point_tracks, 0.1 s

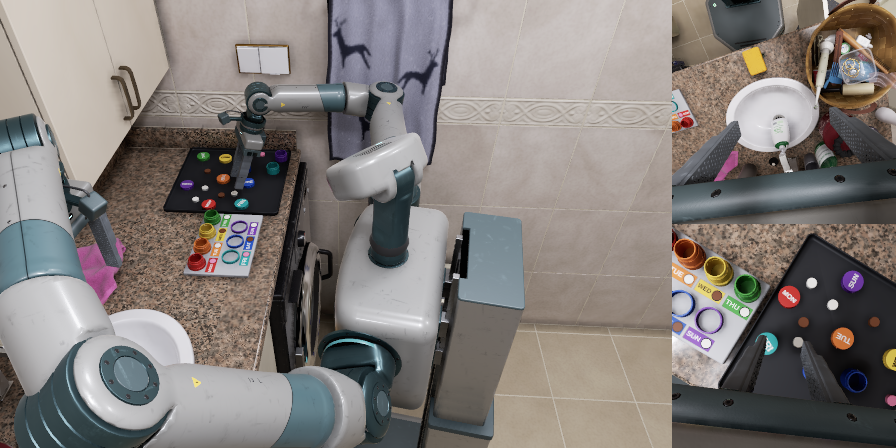R -286 -131 1572, -32 77 55, -32 -63 71, 50. L -370 102 813, 1 74 67, -22 66 -72, 128. Base. Camera 1918, -1 -74 -67
0: (245.8, 142.4, 1.506)
1: (238.8, 184.9, 1.547)
2: (234.1, 171.0, 1.596)
10: (59.3, 232.9, 0.732)
11: (58.8, 330.9, 0.759)
12: (113.0, 256.7, 0.866)
base: (0.000, 0.000, 0.000)

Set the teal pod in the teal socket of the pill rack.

0: (260.2, 133.0, 1.541)
1: (251.1, 173.8, 1.586)
2: (249.8, 160.0, 1.637)
10: (59.3, 233.1, 0.732)
11: (58.7, 331.1, 0.759)
12: (113.0, 256.8, 0.866)
